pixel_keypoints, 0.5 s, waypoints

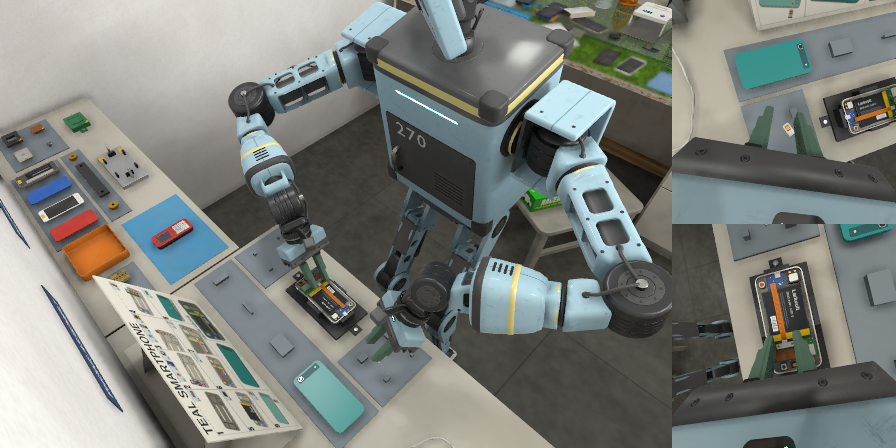R -42 133 1136, 35 84 41, -75 52 -42, 25. L 81 253 960, -45 68 58, -24 -71 66, 30. Base. Camera 1845, -4 -66 -75

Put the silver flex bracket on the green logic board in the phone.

R463523506488577505477590507 L570633500 B500500500
